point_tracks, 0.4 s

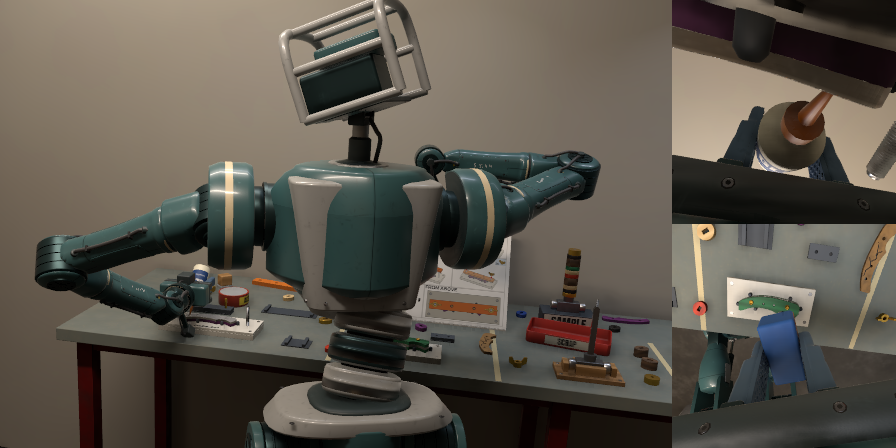R 187 68 1460, -5 97 22, 98 1 19, 30. L -330 141 1641, 18 -19 97, -98 -7 17, 39. Base. Camera 1388, 5 -98 -21
0: (425.1, 200.1, 1.434)
1: (409.6, 253.9, 1.455)
2: (431.4, 254.0, 1.465)
10: (181.0, 294.6, 1.526)
11: (189.2, 279.2, 1.646)
12: (212.1, 281.3, 1.636)
base: (0.000, 0.000, 0.000)

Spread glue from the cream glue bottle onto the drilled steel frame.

0: (425.0, 200.1, 1.434)
1: (411.4, 254.0, 1.456)
2: (429.4, 254.0, 1.464)
10: (181.0, 296.3, 1.526)
11: (190.4, 280.9, 1.646)
12: (211.0, 282.8, 1.637)
